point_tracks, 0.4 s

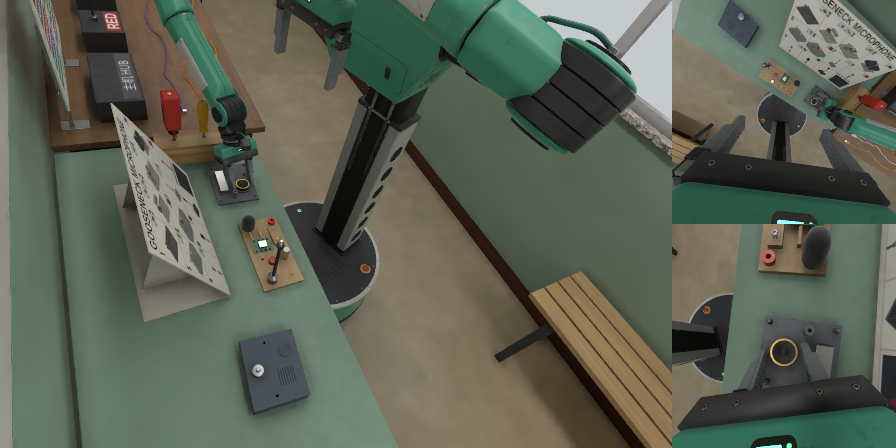R -279 -126 1113, 2 83 55, -72 39 -57, 49. L -53 -273 639, -25 61 76, -73 -63 27, 110. Base. Camera 866, 25 -61 -76
0: (233.9, 141.7, 1.047)
1: (250.7, 176.6, 1.132)
2: (230.5, 184.3, 1.093)
10: (319.0, -14.2, 0.548)
11: (277.5, 43.1, 0.656)
12: (331.7, 82.6, 0.621)
base: (0.000, 0.000, 0.000)

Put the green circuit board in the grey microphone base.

0: (235.4, 133.8, 1.020)
1: (252.2, 169.7, 1.108)
2: (230.4, 176.6, 1.073)
10: (318.8, -14.2, 0.548)
11: (277.5, 43.2, 0.656)
12: (331.7, 82.6, 0.621)
